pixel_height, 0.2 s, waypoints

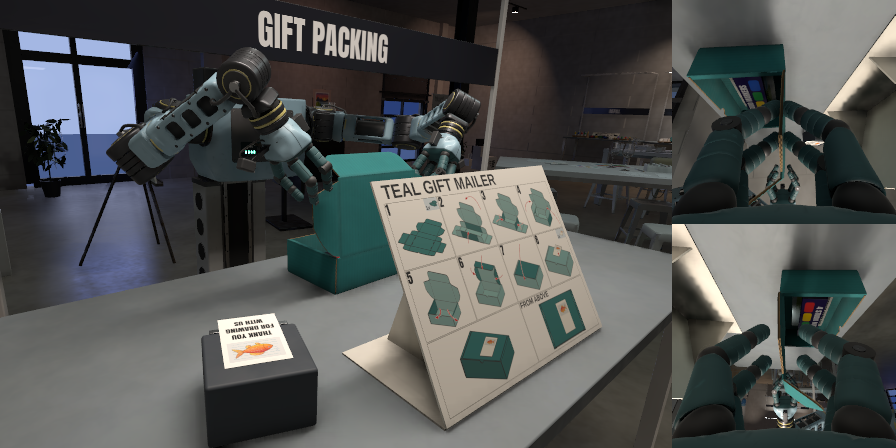R -38 136 737, 46 83 32, -64 6 76, 27, tips 19 -21 131, 19 22 131, -19 22 131, -19 -21 131. L 211 164 945, -39 83 -40, 65 -7 -76, 0, tips 19 4 130, 19 -8 131, -19 -8 129, -19 4 129. Base. Camera 349, 1 26 97, 100 -3 0

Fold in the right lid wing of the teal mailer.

R319200190500499499492t500505500i500496500m500495500r500505500 L425188185500500500500t500472480i500544458m500538468r500462466 B500500500
